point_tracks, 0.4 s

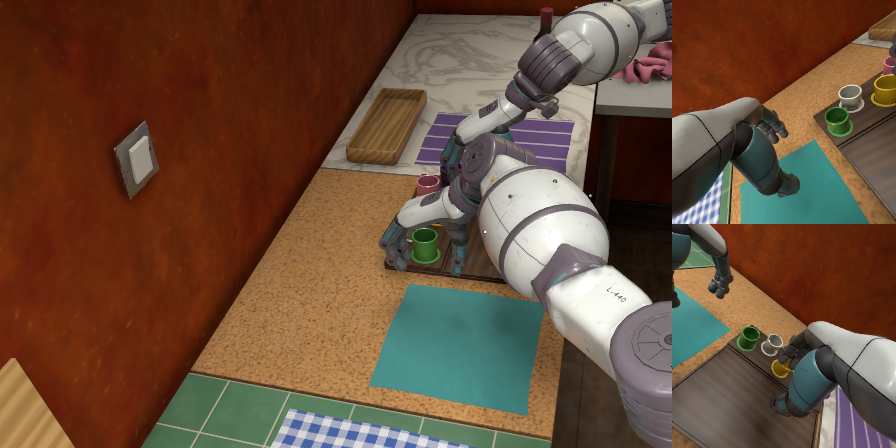R 278 -86 1443, 10 82 57, -98 -2 20, 58, tips 21 19 153, 34 97 155, 9 97 154. L 158 64 1280, 10 80 59, 93 14 -34, 71, tips 22 -12 153, 34 -103 155, 9 -103 155. Camera 916, -10 -81 -58
0: (480.1, 122.4, 1.375)
1: (500.2, 178.4, 1.435)
2: (459.0, 178.1, 1.451)
3: (0.021, 0.019, 0.153)
4: (0.034, 0.097, 0.155)
5: (0.009, 0.097, 0.154)
10: (426.1, 203.3, 1.209)
11: (454.0, 264.9, 1.264)
12: (402.2, 256.3, 1.296)
13: (0.022, -0.012, 0.153)
14: (0.034, -0.103, 0.155)
15: (0.009, -0.103, 0.155)

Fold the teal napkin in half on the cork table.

0: (476.0, 157.6, 1.302)
1: (497.7, 215.0, 1.361)
2: (454.3, 213.8, 1.379)
10: (433.6, 248.7, 1.130)
11: (462.5, 313.6, 1.183)
12: (407.8, 301.8, 1.217)
14: (0.033, -0.103, 0.155)
15: (0.009, -0.104, 0.155)
